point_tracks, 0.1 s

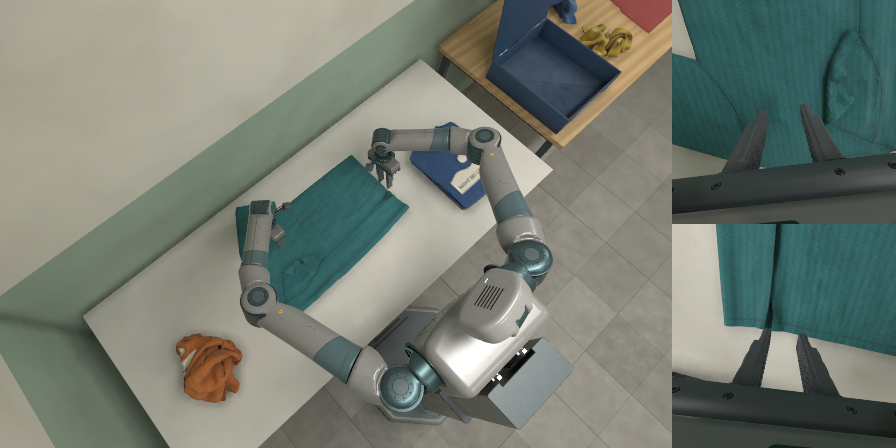R 200 -171 1703, 14 47 87, -66 -61 44, 36. L -226 64 1609, 7 41 91, 67 66 -35, 46. Base. Camera 2425, -1 -35 -94
0: (383.0, 163.1, 1.599)
1: (389.3, 184.7, 1.691)
2: (379.4, 176.8, 1.716)
10: (269.2, 227.1, 1.500)
11: (281.2, 245.4, 1.598)
12: (270.6, 233.9, 1.620)
base: (0.000, 0.000, 0.000)

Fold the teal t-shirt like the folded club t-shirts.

0: (383.6, 160.4, 1.585)
1: (386.3, 180.1, 1.688)
2: (376.4, 171.0, 1.705)
10: (266.5, 224.6, 1.496)
11: (277.4, 241.6, 1.599)
12: (266.6, 229.7, 1.618)
